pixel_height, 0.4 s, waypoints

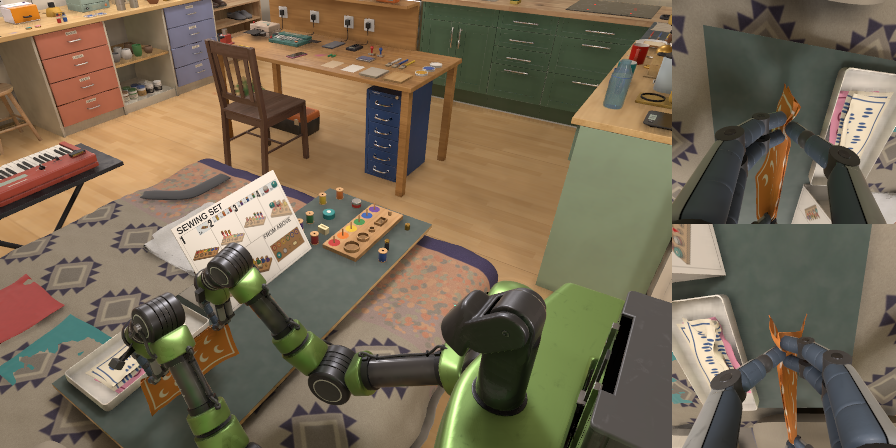R -302 887 879, -6 100 4, 80 7 -59, 0, tips 0 -7 145, 12 5 146, -12 5 146. L -413 887 723, -6 100 4, -84 -7 54, 0, tips 0 10 146, 12 -6 147, -12 -5 147. Base. Camera 1042, -1 56 83, 100 1 0

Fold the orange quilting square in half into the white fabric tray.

R212318157500500500500t500523487i500482491m500481490 L148369157500500500500t500475486i500520490m500520489 B500499500
